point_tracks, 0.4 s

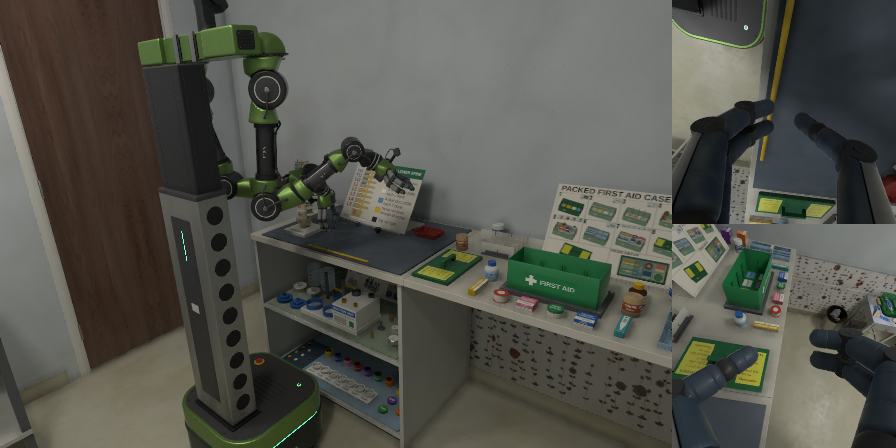R 244 -110 1479, 68 65 -34, -52 10 -85, 45, tips 0 -32 129, 12 30 130, -12 31 131. L -23 12 1831, 14 96 25, 58 -28 77, 19, tips 0 19 145, 12 -17 146, -12 -17 146. Base. Camera 1507, -6 -95 -32
0: (383.0, 167.3, 1.520)
1: (413.0, 189.0, 1.507)
2: (405.5, 189.8, 1.451)
3: (0.000, -0.032, 0.129)
4: (0.012, 0.030, 0.130)
5: (-0.012, 0.031, 0.131)
10: (325.0, 197.2, 1.801)
11: (332.1, 224.6, 1.846)
12: (326.5, 227.3, 1.816)
13: (0.000, 0.019, 0.145)
14: (0.012, -0.017, 0.146)
15: (-0.012, -0.017, 0.146)
base: (0.000, 0.000, 0.000)

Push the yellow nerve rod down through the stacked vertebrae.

10: (323.7, 204.4, 1.796)
11: (328.8, 231.3, 1.847)
12: (322.3, 234.1, 1.820)
13: (0.000, 0.018, 0.145)
14: (0.012, -0.018, 0.146)
15: (-0.012, -0.017, 0.147)
